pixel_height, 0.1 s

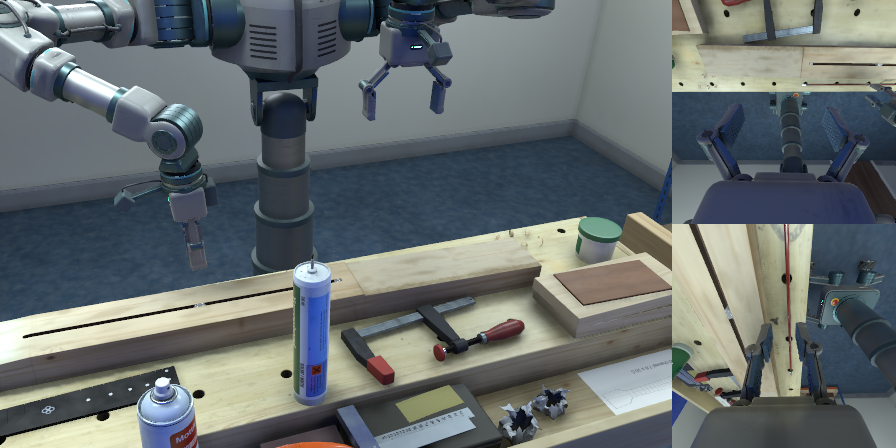R -210 625 934, 7 100 2, -33 0 94, 30. L 112 379 953, 1 100 0, -95 1 -30, 96. Base. Camera 722, 2 51 86, 100 -3 0

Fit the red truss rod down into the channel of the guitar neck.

R193257084499498506500 L402114342500500500500 B500500500
